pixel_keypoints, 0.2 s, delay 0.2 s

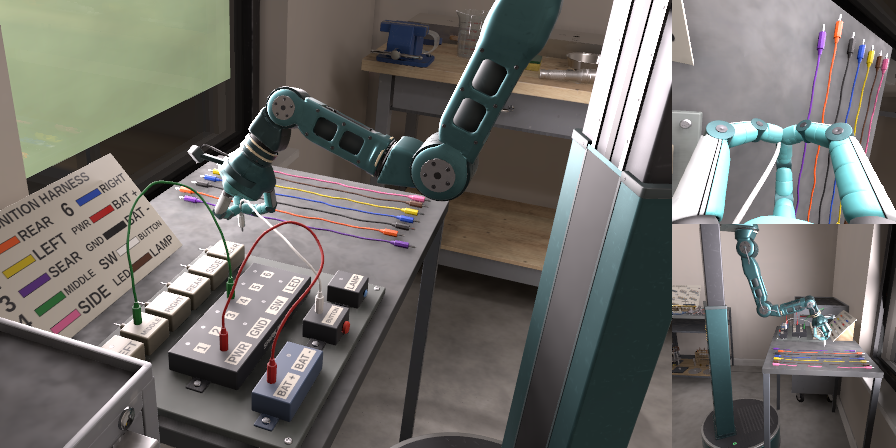R -177 -26 1230, -25 53 81, 65 -53 54, 0, tips 0 -10 137, 4 2 137, -8 5 136. Base. Camera 1397, 6 -89 -46

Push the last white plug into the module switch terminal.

R416442491403503492411494492t500508495i489494491m509495494 B500500500
